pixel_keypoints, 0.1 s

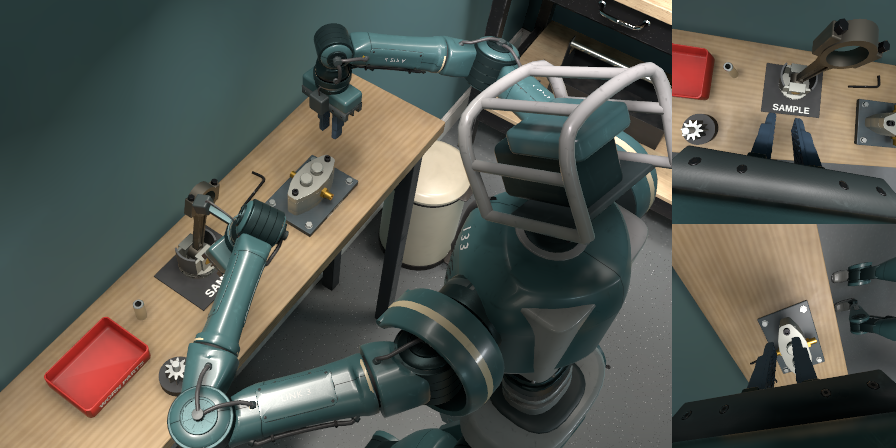R -10 -187 1576, -3 58 81, 73 57 -38, 22. L -193 54 1388, -39 26 88, 66 -60 46, 22. Base. Camera 1320, 4 -58 -81

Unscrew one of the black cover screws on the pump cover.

R494301507485357507499374507 L407520500 B500500500
